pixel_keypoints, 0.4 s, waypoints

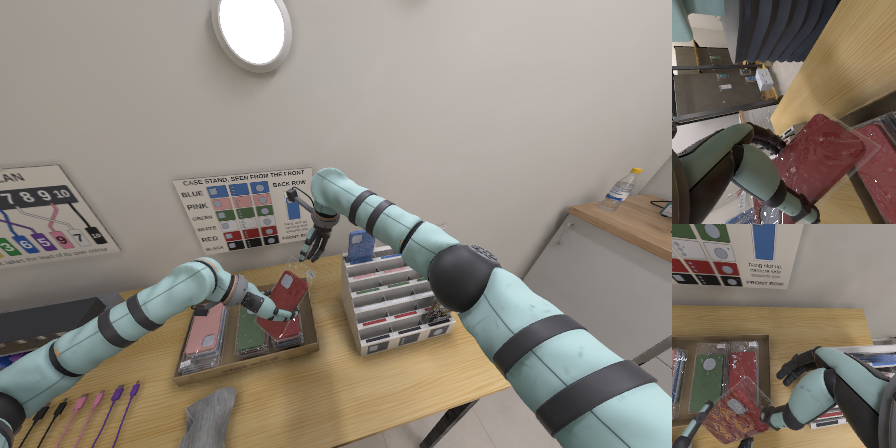R -72 85 571, -47 88 6, 33 12 94, 38, tips 13 14 105, 20 65 105, 6 65 105. L -137 197 555, 31 20 93, -81 -45 37, 76, tips 13 7 104, 18 -81 105, 3 -82 105. Base. Head 6 32. Camera 674, 0 -82 -57

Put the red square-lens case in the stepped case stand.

R484511503457574510466573489t500505500i500492500m500492500 L412628500433602495457631505t500488502i500508501m500504501 B500500500 E500501
